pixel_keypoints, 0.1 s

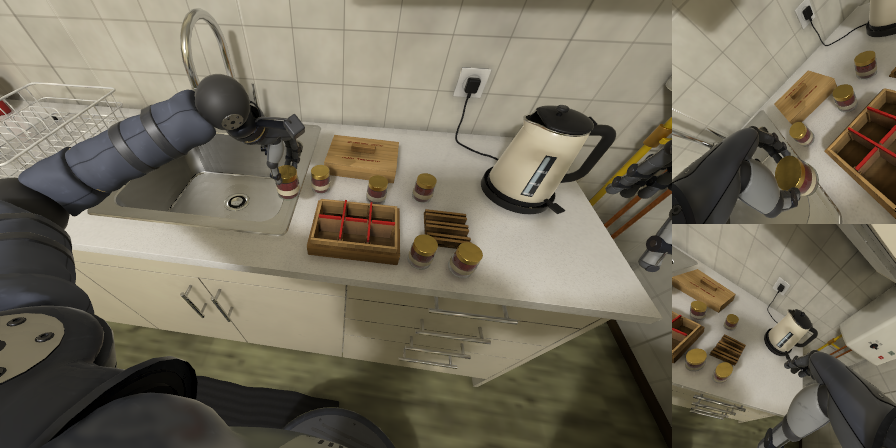R 344 -6 318, 0 65 76, 35 -71 61, 96, tips 15 -12 123, 21 106 124, 4 106 125, -13 107 122, -28 104 102. L -111 -116 603, -1 65 76, -35 71 -61, 41, tips 15 -18 124, 24 -75 125, 6 -74 125, -10 -42 56, -22 -42 51. Camera 531, 0 -65 -76

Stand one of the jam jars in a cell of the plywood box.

R889347500 L464346489463433498475415481t502486498i500508499m500506498r500500500l500500500
